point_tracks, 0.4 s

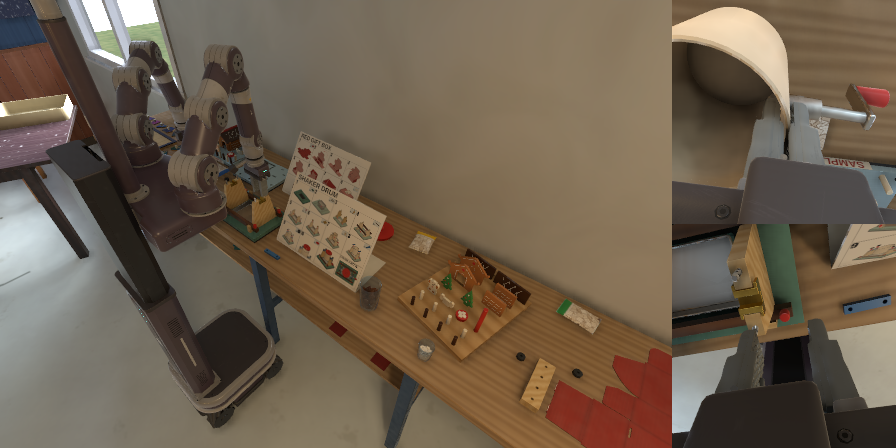R -295 -132 1339, 0 75 66, 75 44 -50, 36. L -683 -342 1628, -1 76 65, -73 -45 51, 7. Base. Camera 993, 0 -76 -65
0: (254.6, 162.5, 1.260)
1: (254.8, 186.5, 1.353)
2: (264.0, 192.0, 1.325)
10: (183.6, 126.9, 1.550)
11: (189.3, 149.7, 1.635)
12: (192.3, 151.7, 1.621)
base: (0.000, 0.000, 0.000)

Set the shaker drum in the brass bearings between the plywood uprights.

0: (260.1, 176.1, 1.207)
1: (259.9, 200.2, 1.300)
2: (269.6, 206.2, 1.272)
10: (178.8, 106.2, 1.480)
11: (185.6, 131.4, 1.564)
12: (187.5, 132.9, 1.552)
